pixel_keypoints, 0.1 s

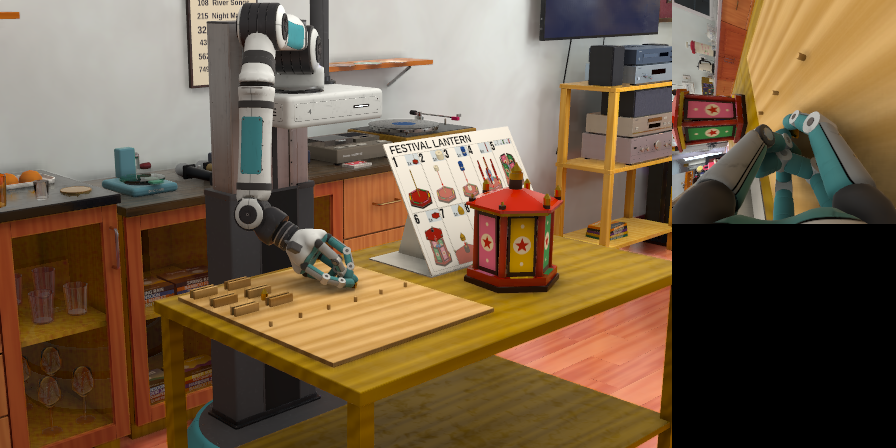R 31 114 1955, 82 54 -18, -16 53 84, 17, tips 0 18 120, 11 -4 146, -14 -15 93, -7 9 146, 0 1 134. Base. Camera 605, 0 -97 -24

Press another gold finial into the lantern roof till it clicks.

R467533500515572499512587501t500506492i497503498m502497500r503498498l504500497 B500500500
